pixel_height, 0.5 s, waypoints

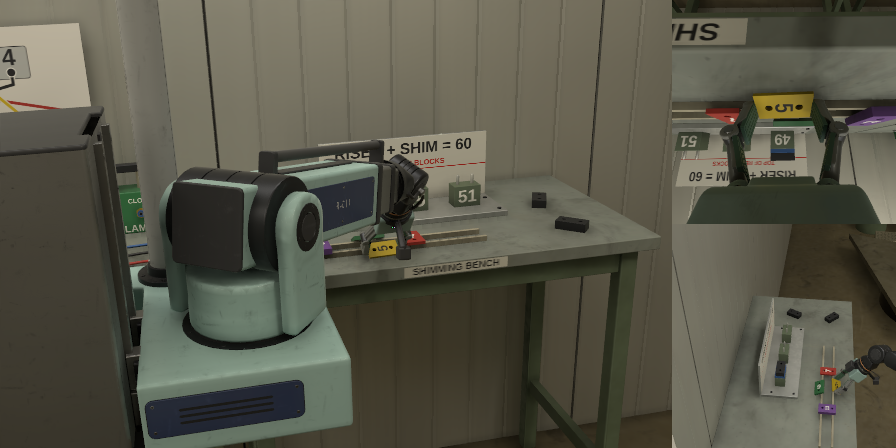R 76 557 1440, -14 79 60, -97 1 -24, 65. Base. Camera 578, -1 33 94, 100 4 0

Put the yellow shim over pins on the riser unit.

R388218068500500500490 B500500500
